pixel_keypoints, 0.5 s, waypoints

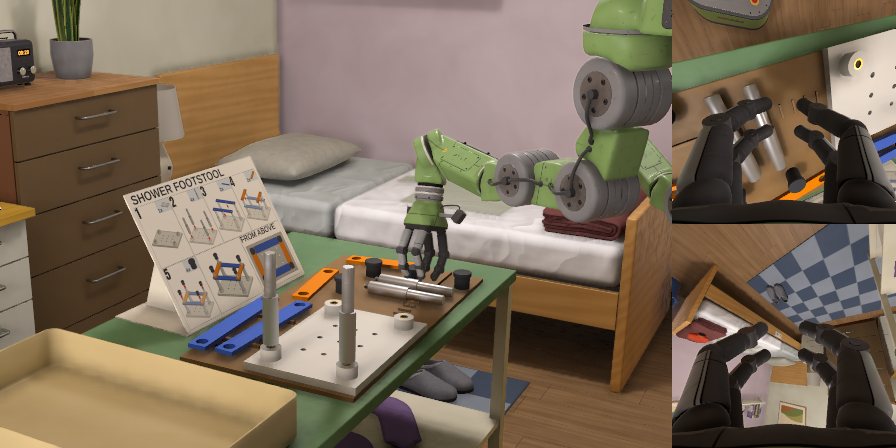R 579 -66 2316, -20 56 80, -89 23 -38, 34, tips 18 -25 147, 18 25 146, -18 25 146, -18 -25 146. L 175 101 1959, -11 99 0, -66 -7 -74, 26, tips 18 21 146, 18 -21 146, -18 -21 146, -18 21 146. Base. Camera 741, 1 -96 -29

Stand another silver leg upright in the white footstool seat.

R755414499744454500725462499t500501500i500500500m500500500r500500500 L597481520592565537599558536t500499500i500501501m500501500r500500500
